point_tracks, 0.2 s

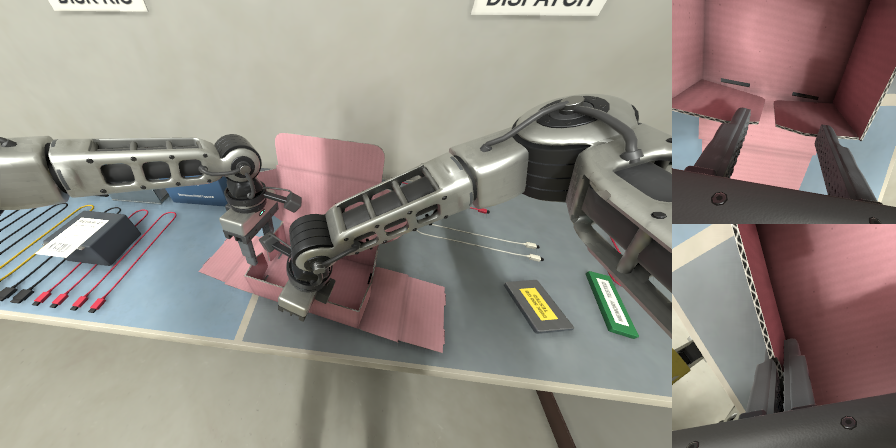R -66 157 474, -18 64 75, 36 -67 65, 3. L -162 52 517, -3 75 66, -34 62 -71, 57. Base. Head 0 45. Camera 484, 0 -71 -70
0: (307.2, 273.3, 0.384)
1: (299.0, 307.5, 0.467)
2: (304.2, 297.2, 0.482)
10: (248.2, 202.5, 0.437)
11: (249.4, 260.2, 0.489)
12: (269.5, 235.6, 0.544)
base: (0.000, 0.000, 0.000)
head: (-0.002, 0.783)

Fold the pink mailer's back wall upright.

0: (307.9, 272.5, 0.383)
1: (298.7, 306.7, 0.465)
2: (303.3, 297.8, 0.479)
10: (250.6, 207.4, 0.449)
11: (249.8, 265.0, 0.496)
12: (270.6, 240.1, 0.555)
